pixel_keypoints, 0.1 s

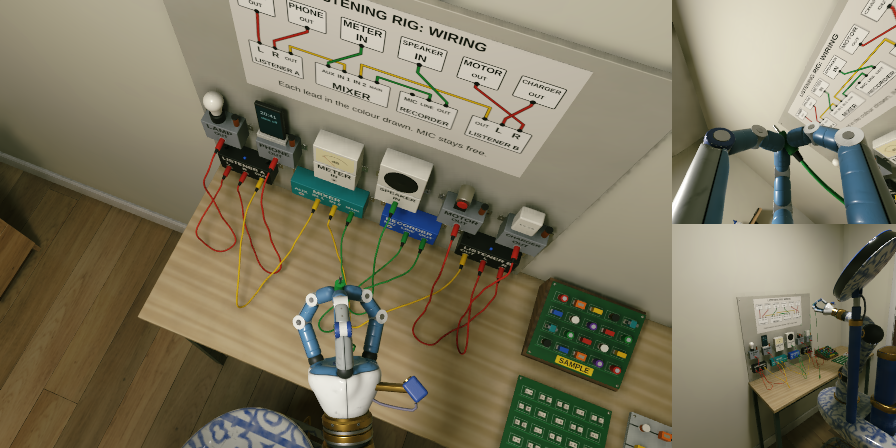R 4 75 666, -6 -100 1, -3 1 100, 6, tips 0 -8 129, 11 6 133, -12 4 133. Base. Camera 1282, 1 -38 -93

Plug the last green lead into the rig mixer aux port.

R508742500502594505502591495t500500501i487495491m513498491
